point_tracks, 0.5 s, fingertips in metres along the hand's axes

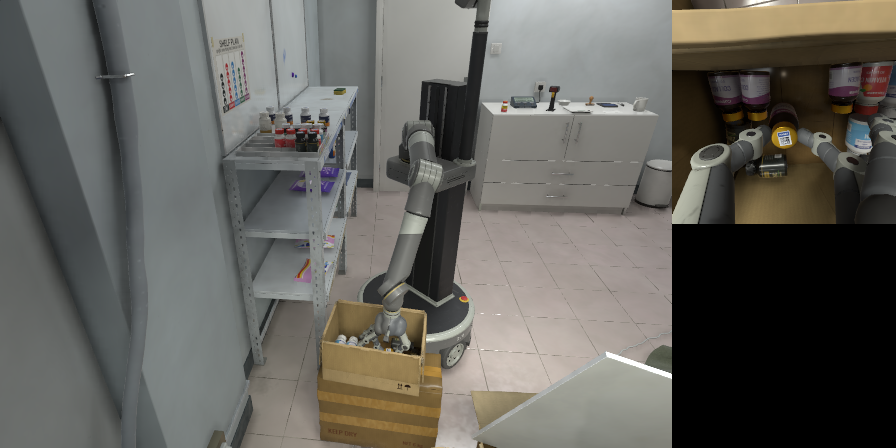R 195 466 1504, 1 88 47, -94 -15 31, 32, tips 0 -28 176, 30 112 167, 0 27 178, -30 114 166. Base. Camera 1577, -3 -89 -46
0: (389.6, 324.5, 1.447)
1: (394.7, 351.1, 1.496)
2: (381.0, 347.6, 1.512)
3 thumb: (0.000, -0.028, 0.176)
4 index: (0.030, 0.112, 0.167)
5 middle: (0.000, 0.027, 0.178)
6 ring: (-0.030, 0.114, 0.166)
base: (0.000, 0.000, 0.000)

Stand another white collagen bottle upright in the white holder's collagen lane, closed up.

0: (388.1, 301.3, 1.376)
1: (392.7, 328.4, 1.431)
2: (382.6, 326.2, 1.443)
3 thumb: (0.000, -0.025, 0.175)
4 index: (0.030, 0.111, 0.168)
5 middle: (0.000, 0.022, 0.176)
6 ring: (-0.030, 0.111, 0.168)
